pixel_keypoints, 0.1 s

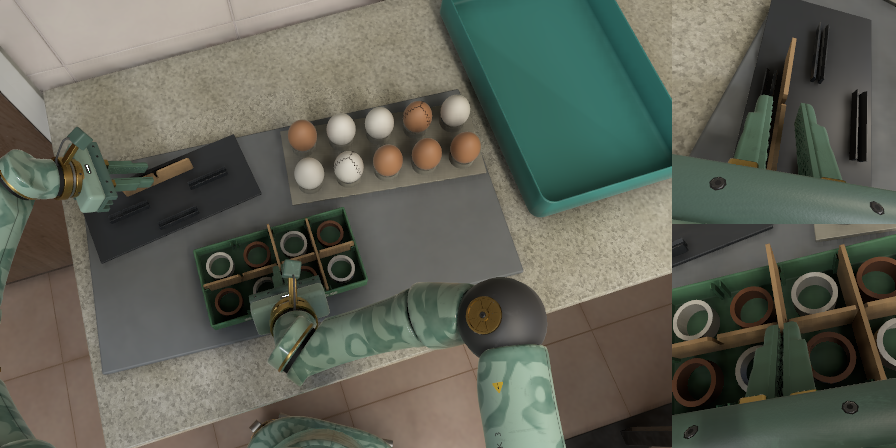R -90 82 993, -20 -43 88, 96 -28 8, 2. L -343 -87 1064, 68 -10 72, 44 85 -30, 20. Base. Camera 1044, 0 -33 -94

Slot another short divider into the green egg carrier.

R456634516442578515451573515 L243431506313441506305414506 B500500500
